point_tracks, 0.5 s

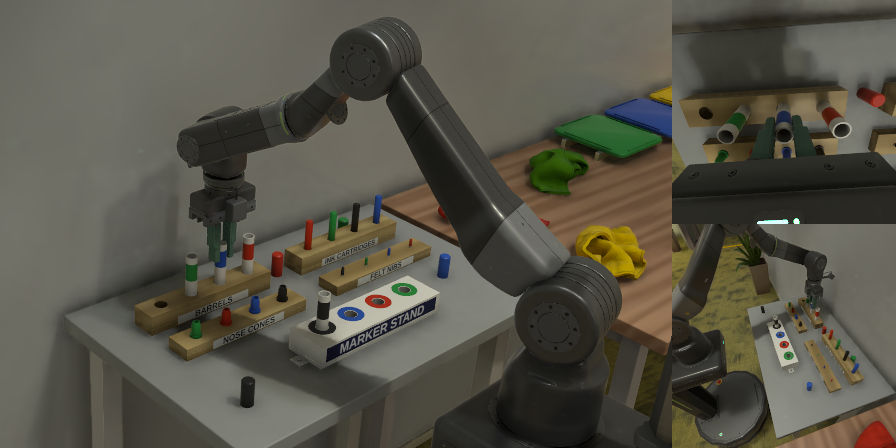R -200 48 1809, -8 89 44, 69 -27 67, 20. Base. Camera 960, 8 -89 -44
0: (222.3, 188.2, 1.756)
1: (211.3, 254.2, 1.796)
2: (228.8, 247.5, 1.823)
base: (0.000, 0.000, 0.000)

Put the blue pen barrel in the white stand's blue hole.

0: (253.2, 165.2, 1.716)
1: (242.0, 232.9, 1.757)
2: (257.8, 227.0, 1.781)
